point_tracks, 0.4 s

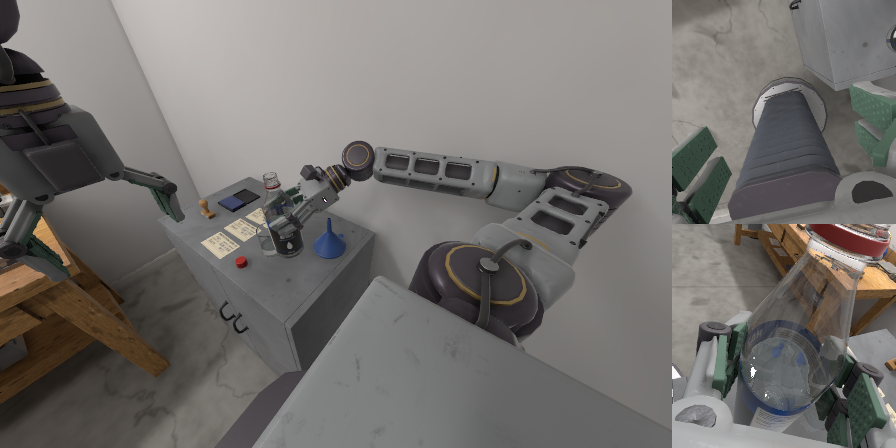R -137 -16 542, -83 55 9, -35 -65 68, 63. L -275 18 292, 0 77 64, 59 -52 62, 112. Camera 568, 0 -77 -64
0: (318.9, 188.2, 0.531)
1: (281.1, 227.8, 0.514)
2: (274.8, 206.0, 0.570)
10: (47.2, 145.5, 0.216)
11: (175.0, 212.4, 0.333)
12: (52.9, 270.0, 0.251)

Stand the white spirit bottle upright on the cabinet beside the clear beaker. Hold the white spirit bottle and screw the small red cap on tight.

0: (319.1, 210.1, 0.560)
1: (282.9, 247.9, 0.532)
2: (275.5, 227.8, 0.586)
10: (47.1, 145.6, 0.216)
11: (175.0, 212.3, 0.333)
12: (52.9, 270.0, 0.251)
